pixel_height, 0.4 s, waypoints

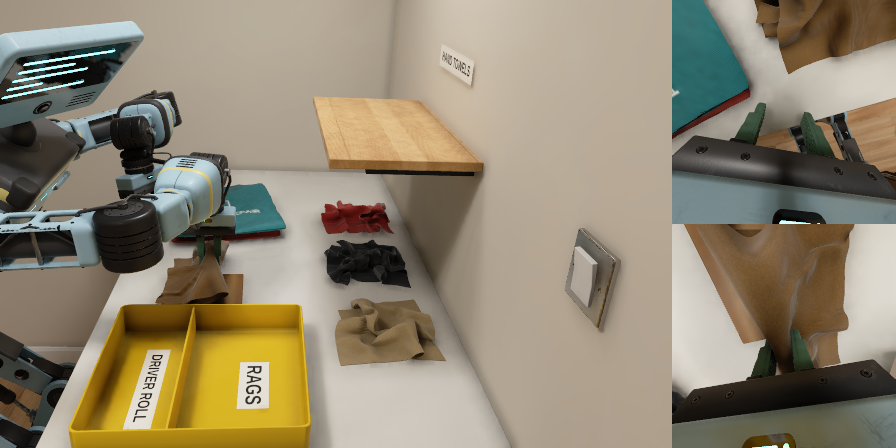R -240 614 1178, -1 100 1, -99 -1 -10, 20. L -393 578 1289, 17 98 -7, -41 1 -91, 50. Base. Camera 661, 2 40 92, 100 -5 0

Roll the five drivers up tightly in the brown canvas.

R210262041499500501496 L151221083 B500500500
